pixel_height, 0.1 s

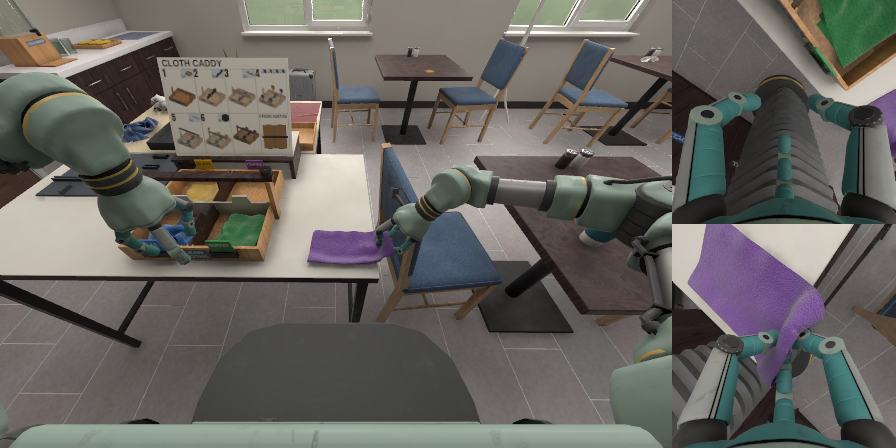R 132 508 378, -51 86 0, 86 51 -1, 0, tips 0 -11 144, 5 3 141, -6 4 142. L -308 352 259, 0 100 0, 27 0 96, 61, tips 0 38 146, 33 -19 146, -33 -19 146. Base. Head 0 48. Camera 537, 0 75 67, 100 0 0

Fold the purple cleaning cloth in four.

R386242037500501498502t500516491i485491490m516490489 L174245185500500500501t500501500i500500500m500500500
